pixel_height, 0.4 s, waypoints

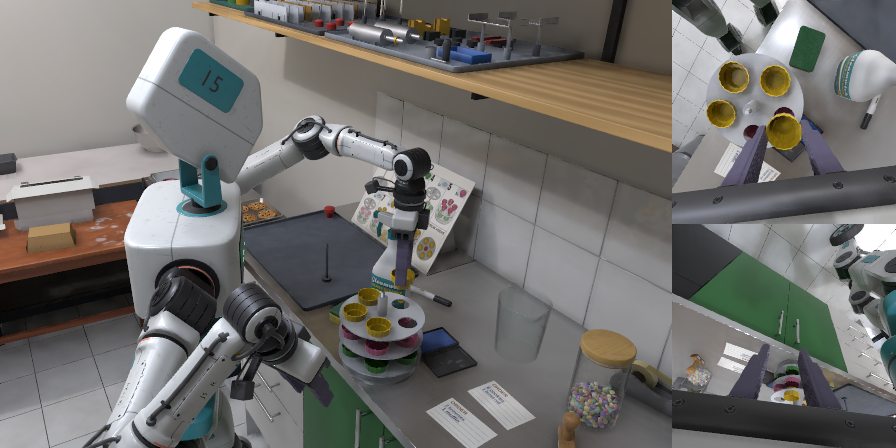R -27 666 751, 29 87 41, -81 0 59, 44. L 161 668 1134, 0 100 0, 27 0 96, 50. Base. Camera 878, 1 43 90, 100 -2 0

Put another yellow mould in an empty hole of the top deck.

R312390212 L402280193500500500494 B500500500
